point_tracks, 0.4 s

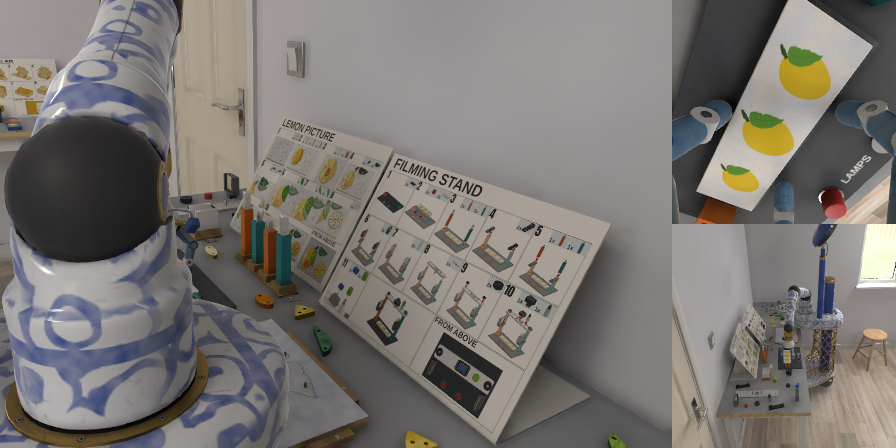R -330 94 1040, -3 94 34, -84 16 -52, 90, tips 0 -53 147, 46 26 146, -46 26 146. Base. Camera 476, 4 -94 -33
0: (152.4, 212.5, 0.999)
1: (186.5, 267.7, 1.068)
2: (126.9, 279.8, 1.011)
3: (0.000, -0.053, 0.147)
4: (0.046, 0.026, 0.146)
5: (-0.046, 0.026, 0.146)
base: (0.000, 0.000, 0.000)

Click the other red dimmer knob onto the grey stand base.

0: (178.2, 178.2, 0.974)
1: (212.5, 238.8, 1.036)
2: (150.7, 246.0, 0.993)
4: (0.046, 0.027, 0.147)
5: (-0.046, 0.026, 0.147)
